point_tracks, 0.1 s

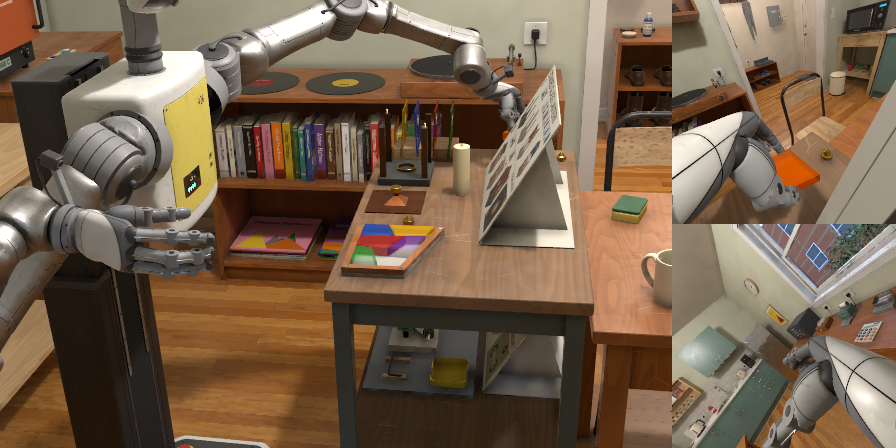R -188 3 1164, 93 -11 36, 37 40 -84, 104, tips 9 -10 133, 25 112 135, 7 113 135, -11 113 131. L 462 -236 2220, 39 90 21, -49 39 -78, 32, tips 13 -18 134, 15 -84 135, 7 -48 68, -11 -46 61. Base. Camera 827, -5 -91 -42
0: (97.0, 235.3, 1.120)
1: (180.1, 207.0, 1.216)
2: (202.6, 244.8, 1.112)
3: (0.009, -0.010, 0.133)
4: (0.025, 0.112, 0.135)
5: (0.007, 0.113, 0.135)
6: (-0.011, 0.113, 0.131)
10: (503.1, 83.6, 2.196)
11: (516.6, 131.6, 2.200)
12: (523.3, 125.2, 2.241)
13: (0.013, -0.018, 0.134)
14: (0.015, -0.084, 0.135)
15: (0.007, -0.048, 0.068)
16: (-0.011, -0.046, 0.061)
base: (0.000, 0.000, 0.000)

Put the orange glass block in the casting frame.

0: (97.1, 235.5, 1.120)
1: (180.2, 207.0, 1.216)
2: (202.7, 245.0, 1.112)
10: (503.5, 60.6, 2.173)
11: (518.0, 108.2, 2.182)
12: (522.8, 104.0, 2.211)
13: (0.015, -0.046, 0.127)
14: (0.020, -0.055, 0.128)
16: (-0.011, -0.046, 0.060)
